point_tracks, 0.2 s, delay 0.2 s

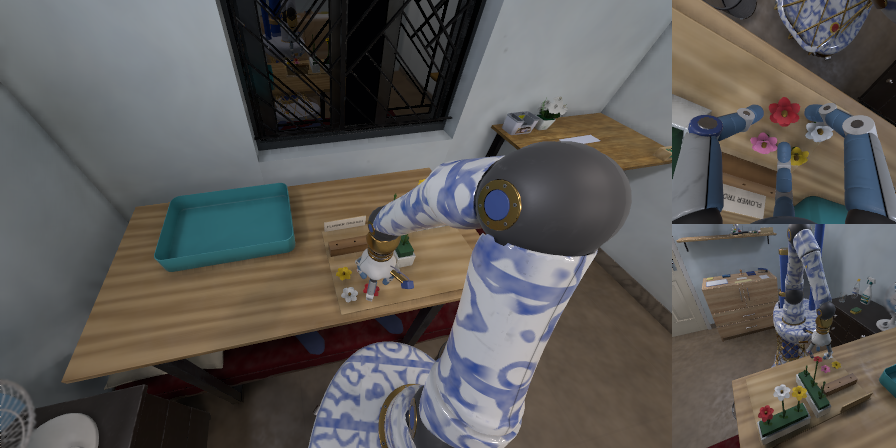R 104 165 720, 0 66 75, -98 16 -13, 54, tips 0 -35 146, 30 18 146, -30 18 146. Base. Camera 717, 0 -66 -75
0: (377.6, 258.2, 0.630)
1: (385.1, 279.9, 0.725)
2: (359.6, 284.9, 0.715)
3: (0.000, -0.035, 0.146)
4: (0.030, 0.018, 0.146)
5: (-0.030, 0.018, 0.146)
base: (0.000, 0.000, 0.000)

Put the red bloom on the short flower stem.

0: (377.5, 259.1, 0.633)
1: (385.0, 280.5, 0.728)
2: (359.6, 285.6, 0.718)
4: (0.031, 0.018, 0.146)
